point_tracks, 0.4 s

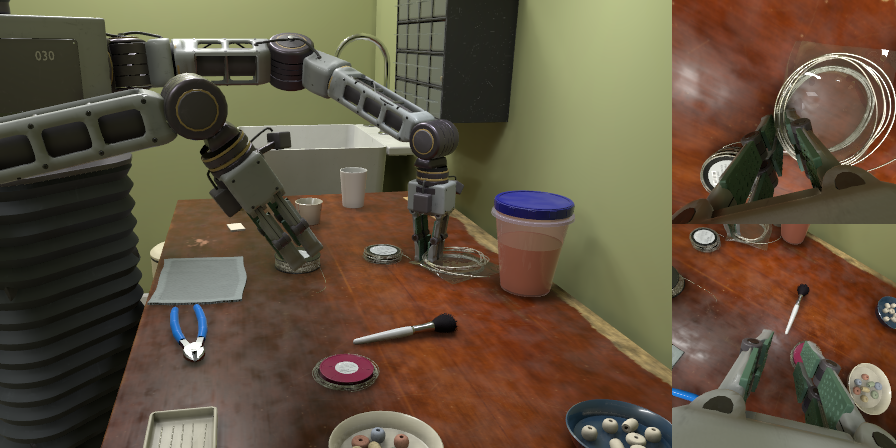R -57 28 827, 50 74 46, 41 27 -87, 39. L 192 56 1236, 0 96 29, 82 17 -55, 15. Camera 438, 0 -96 -29
0: (244.3, 175.9, 0.772)
1: (286.6, 237.0, 0.853)
2: (301.6, 249.6, 0.801)
10: (430.7, 193.6, 1.201)
11: (435.9, 251.9, 1.226)
12: (420.6, 248.6, 1.245)

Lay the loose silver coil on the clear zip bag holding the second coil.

0: (244.4, 176.0, 0.772)
1: (286.7, 237.1, 0.853)
2: (301.6, 249.7, 0.801)
10: (430.4, 193.1, 1.199)
11: (440.7, 252.5, 1.218)
12: (415.2, 247.1, 1.250)
